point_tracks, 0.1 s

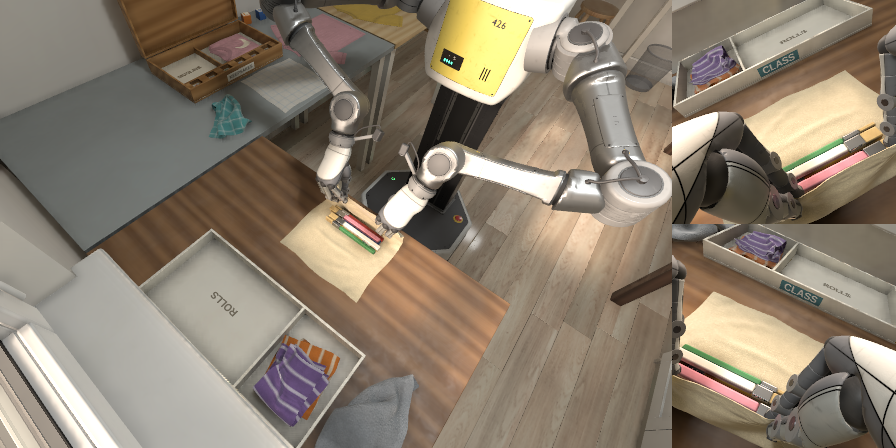R 19 -76 908, 23 55 80, -64 71 -30, 0, tips 18 46 135, 26 56 136, 7 56 138, -11 51 131. L 122 -4 866, -12 30 95, 64 -71 30, 0, tips 17 -44 135, 26 -55 136, 7 -54 136, -11 -51 131. Base. Camera 774, 6 -56 -83
0: (331.5, 164.7, 0.812)
1: (344.4, 192.6, 0.911)
2: (339.7, 197.6, 0.905)
3: (0.018, 0.046, 0.135)
4: (0.026, 0.056, 0.136)
5: (0.007, 0.056, 0.138)
6: (-0.011, 0.051, 0.131)
10: (395.0, 205.3, 0.753)
11: (384.0, 218.8, 0.869)
12: (379.5, 224.2, 0.863)
13: (0.017, -0.044, 0.135)
14: (0.026, -0.055, 0.136)
15: (0.007, -0.054, 0.136)
16: (-0.011, -0.051, 0.131)
base: (0.000, 0.000, 0.000)

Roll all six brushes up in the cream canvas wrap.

0: (325.9, 170.5, 0.804)
1: (342.0, 194.9, 0.906)
2: (337.4, 200.3, 0.901)
3: (0.020, 0.070, 0.125)
4: (0.021, 0.041, 0.130)
5: (0.006, 0.045, 0.132)
6: (-0.011, 0.052, 0.131)
10: (389.6, 212.2, 0.746)
11: (381.8, 221.5, 0.865)
12: (377.1, 227.2, 0.861)
13: (0.020, -0.069, 0.125)
14: (0.022, -0.040, 0.130)
15: (0.006, -0.045, 0.132)
16: (-0.012, -0.052, 0.131)
